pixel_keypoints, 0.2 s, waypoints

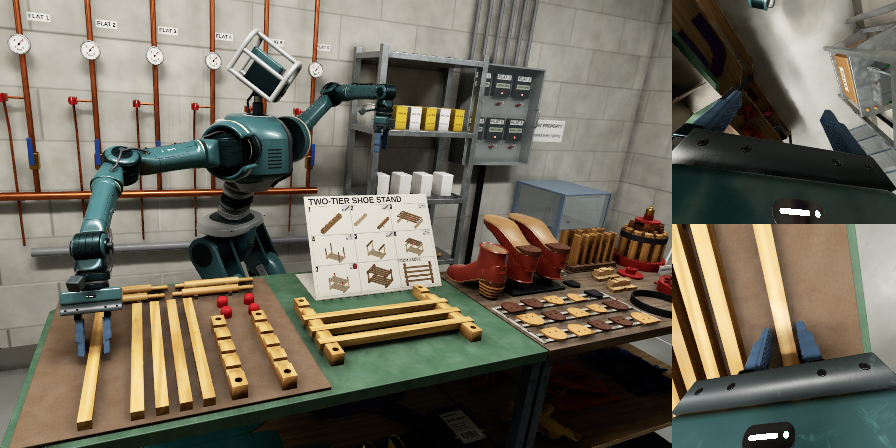R -492 254 938, 10 99 -11, -92 5 -38, 34. L 175 -299 1805, -7 96 28, 33 -25 91, 110. Base. Camera 578, 7 -96 -28

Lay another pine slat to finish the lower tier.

R257601502 L546338500
